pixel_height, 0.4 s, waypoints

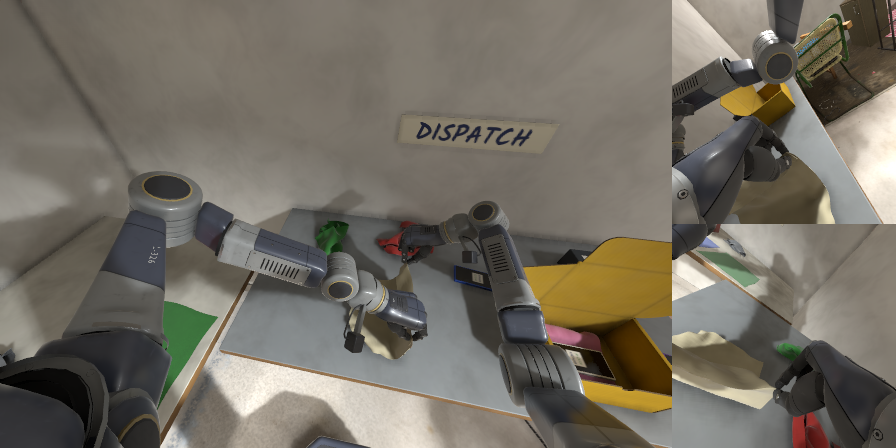R 198 544 447, -18 98 6, -93 -19 31, 0, tips 14 33 124, 17 47 124, 7 45 62, -10 43 56, -22 42 51. L 158 544 229, 21 98 -2, -97 21 12, 0, tips 15 -47 123, 16 -62 125, 7 -45 63, -10 -43 56, -22 -42 51. Base. Head 10 42. Camera 684, 0 67 74, 100 0 0

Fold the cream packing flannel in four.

R408261130499500498500t502510497i502491496m500499501r500500500l500500500 L411338131500500500501t501494498i501507498m500500500r500500500l501501501 B500499500
